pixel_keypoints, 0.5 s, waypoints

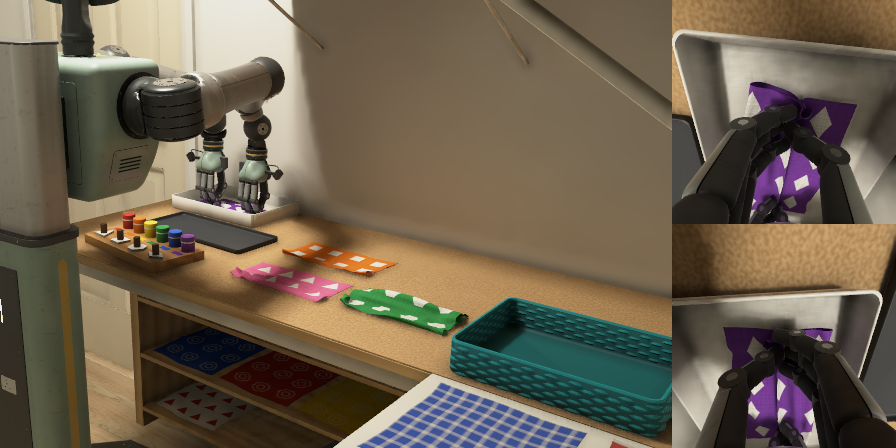R -226 -38 2133, -5 97 25, -58 17 -80, 0, tips 0 -9 146, 23 -3 144, 0 8 148, -23 -1 145. L -362 -72 2236, -5 97 25, 58 -18 79, 0, tips 0 9 145, 23 5 144, 0 -8 149, -23 2 145. Base. Camera 1373, 3 -96 -28

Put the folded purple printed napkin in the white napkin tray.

R419411498421474498415475498t500516492i500499499m500488495r500496498 L376398498379457499372459496t500485493i500501499m500514494r500504498 B500500500
